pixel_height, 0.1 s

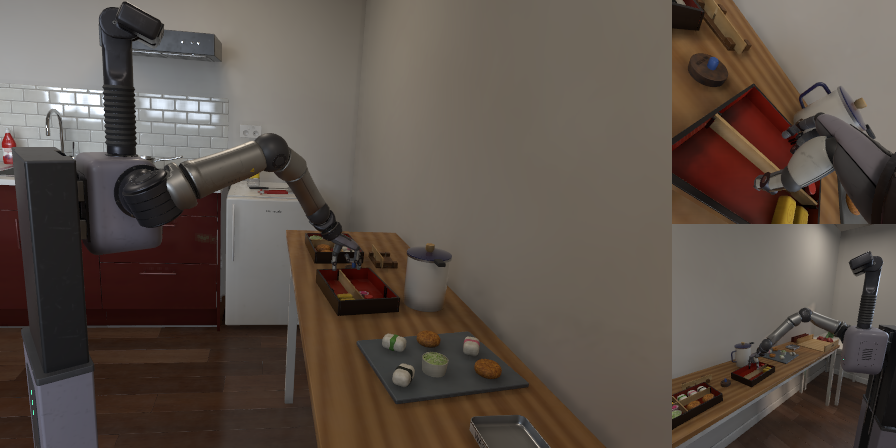R 64 473 1350, 3 100 1, 98 -3 21, 42, tips 13 2 105, 13 77 105, 5 37 62, -8 33 56. Base. Camera 557, 2 25 97, 100 -7 0

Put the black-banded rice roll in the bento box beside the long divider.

R343269087499509501487t500508500i500492500m500500500r500500500
